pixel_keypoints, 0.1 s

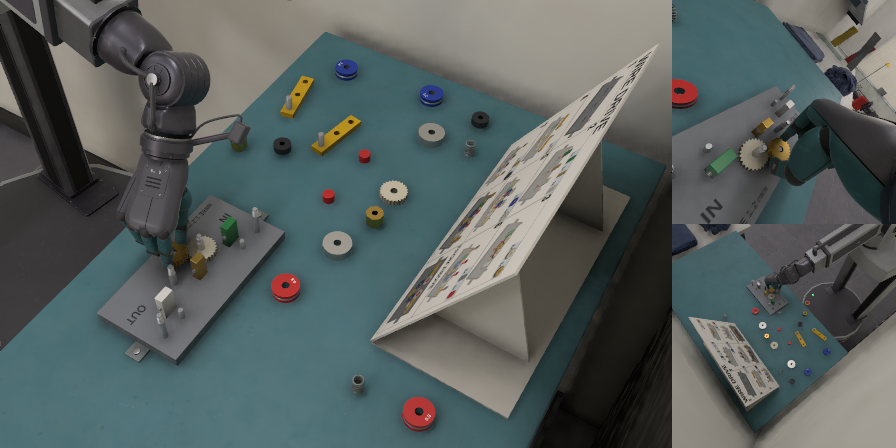R -216 35 1070, -1 63 77, -29 74 -61, 10, tips 14 26 122, 15 68 123, 7 33 70, -8 28 64, -17 31 56. Base. Camera 890, 1 -63 -77

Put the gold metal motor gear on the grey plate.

R324452504342533501335550506t501519494i503481496m500500501r500500499l501500501 B500500500
